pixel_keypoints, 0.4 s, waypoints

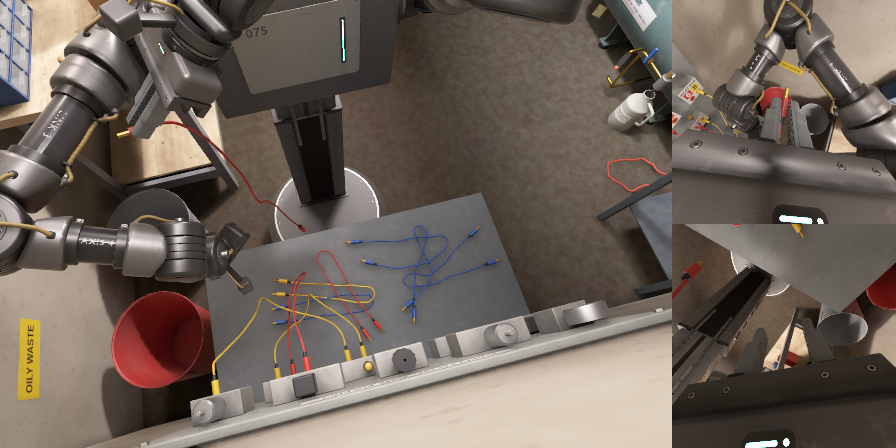R -224 51 885, 4 -4 100, -59 81 6, 45. L -240 -125 481, -67 56 49, -47 -83 31, 10. Base. Camera 1078, -4 -33 -94

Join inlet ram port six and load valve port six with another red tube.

R422551507428513502406540492 L353231494302337490308355496 B500500500
